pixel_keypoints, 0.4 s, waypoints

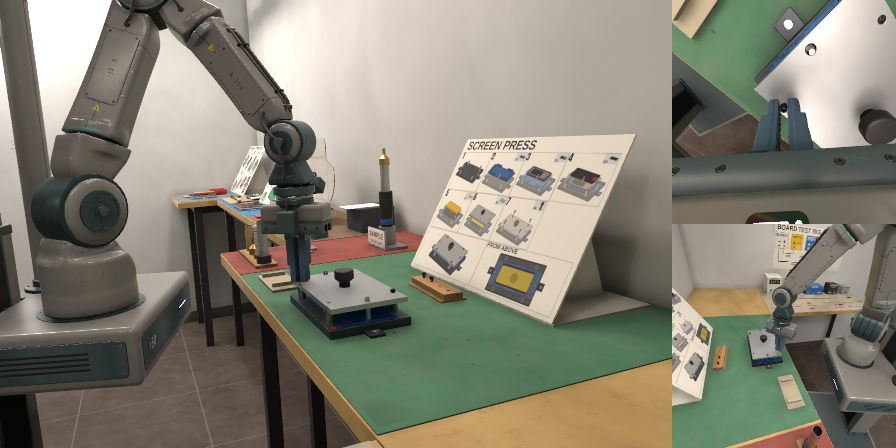R -61 85 925, 6 99 16, 94 -1 -33, 7. Base. Camera 283, -6 -99 -16

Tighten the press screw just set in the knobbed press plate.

R457470500460572505466575496 B500500500
